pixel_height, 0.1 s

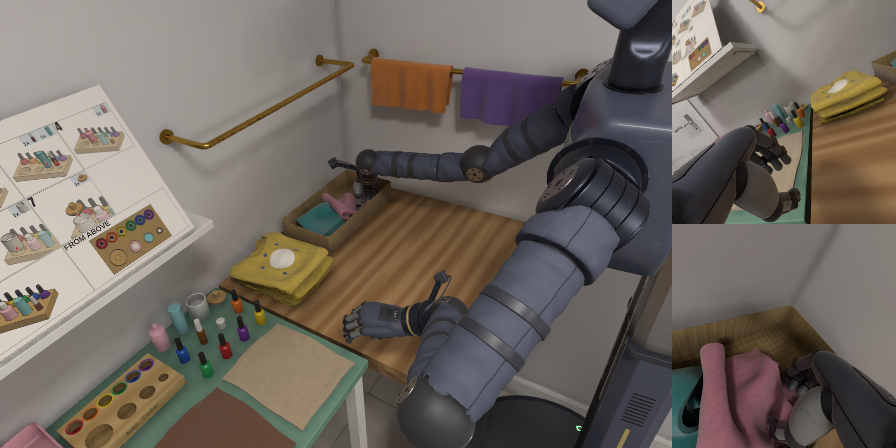R 8 829 1285, -16 99 -5, 12 7 99, 42, tips 15 19 124, 21 75 126, 4 76 125, -13 76 122, -28 78 109. L -1 780 696, -36 89 27, 88 42 -21, 32, tips 15 -24 124, 21 -70 126, 4 -70 125, -13 -71 122, -28 -73 109. Base. Camera 858, -5 58 82, 100 8 0

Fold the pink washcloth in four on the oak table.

R358203024500500500501t500500500i500500500m500500500r500500500l500500501 L363330078t500501501i500500500m500500500r500500500l500500500 B500500500
